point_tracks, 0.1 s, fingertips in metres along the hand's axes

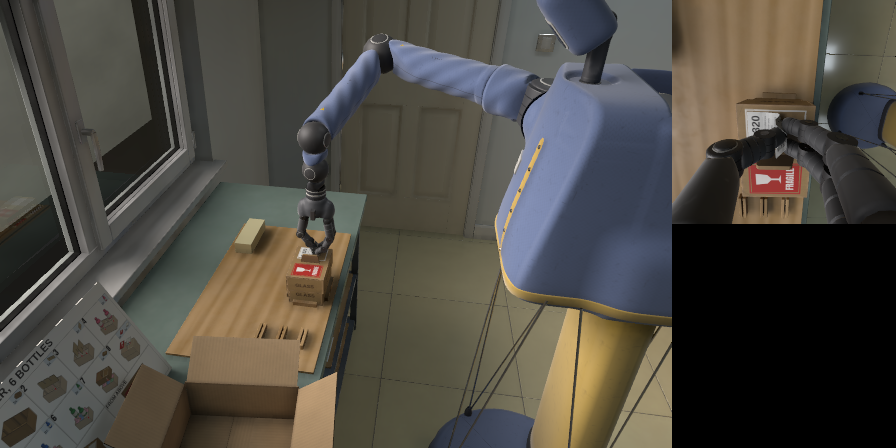R -60 70 1662, 0 86 51, 98 10 -16, 0, tips 0 -9 176, 15 6 178, -15 8 177. Base. Camera 1060, 1 -86 -52
0: (315.2, 211.9, 1.600)
1: (312.7, 245.1, 1.663)
2: (319.0, 245.8, 1.660)
3 thumb: (0.000, -0.009, 0.176)
4 index: (0.015, 0.006, 0.178)
5 middle: (-0.015, 0.008, 0.177)
base: (0.000, 0.000, 0.000)

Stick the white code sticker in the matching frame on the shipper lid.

0: (313.3, 212.7, 1.603)
1: (312.5, 246.1, 1.666)
2: (318.8, 246.6, 1.663)
3 thumb: (0.000, -0.001, 0.172)
4 index: (0.015, 0.000, 0.175)
5 middle: (-0.015, 0.003, 0.176)
